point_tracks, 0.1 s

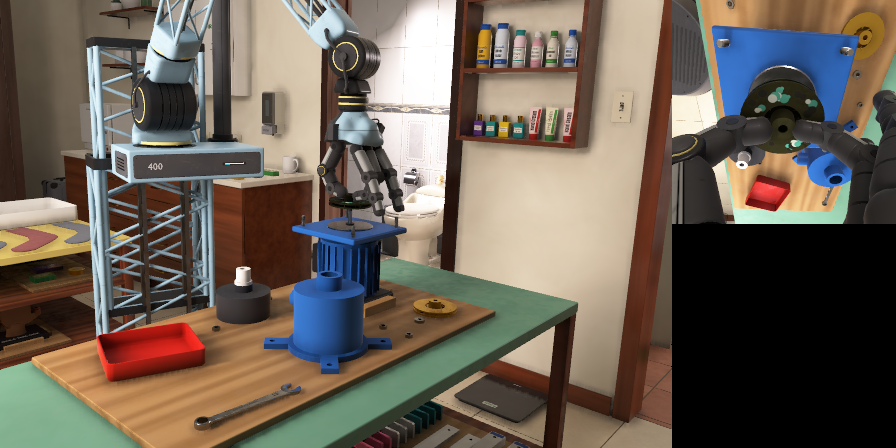R 30 -52 1256, -2 98 20, 74 15 -65, 19, tips 0 -23 157, 30 99 174, 0 19 159, -30 98 176. Base. Camera 1240, 2 -98 -21
0: (351.3, 138.3, 1.232)
1: (342.4, 196.4, 1.269)
2: (356.7, 198.7, 1.243)
3: (0.000, -0.023, 0.157)
4: (0.030, 0.099, 0.174)
5: (0.000, 0.019, 0.159)
6: (-0.030, 0.098, 0.176)
base: (0.000, 0.000, 0.000)

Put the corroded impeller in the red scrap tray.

0: (342.3, 129.1, 1.208)
1: (336.1, 189.0, 1.240)
2: (345.1, 190.4, 1.224)
3: (0.000, -0.008, 0.148)
4: (0.030, 0.096, 0.176)
5: (0.000, -0.009, 0.142)
6: (-0.030, 0.097, 0.176)
